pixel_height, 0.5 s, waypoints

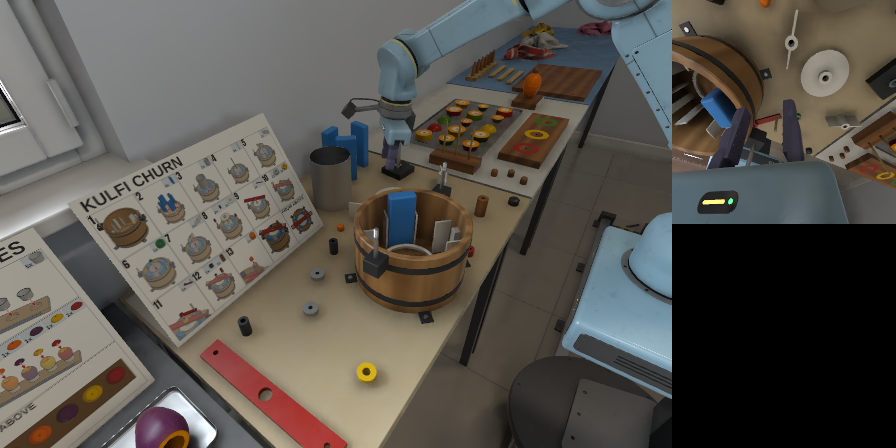R 88 376 715, -14 99 -2, -8 1 100, 39. Base. Camera 564, -4 62 78, 100 6 0

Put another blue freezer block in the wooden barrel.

R360124177499510536500 B500500500
